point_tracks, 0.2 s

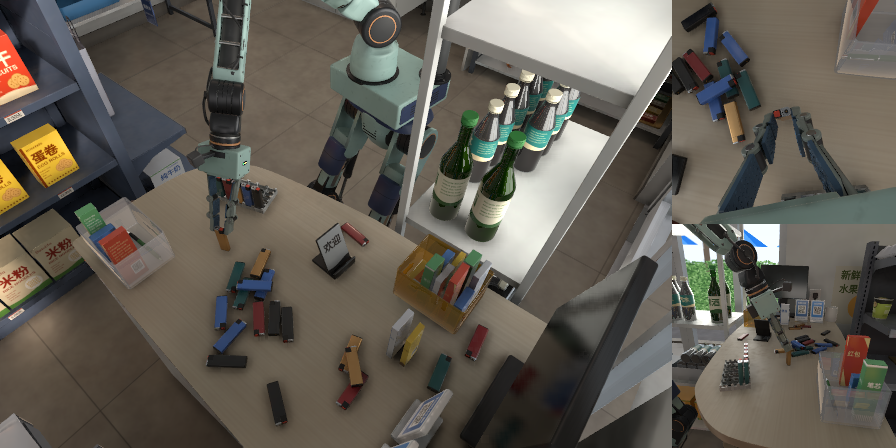R -259 -3 1015, -14 90 41, -95 -24 20, 22. Base. Camera 866, 0 -63 -77
0: (222.8, 171.8, 0.966)
1: (229.3, 224.0, 1.011)
2: (212.6, 219.5, 1.019)
base: (0.000, 0.000, 0.000)

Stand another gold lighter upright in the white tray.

0: (224.7, 158.1, 0.951)
1: (229.3, 211.3, 0.997)
2: (215.8, 207.8, 1.003)
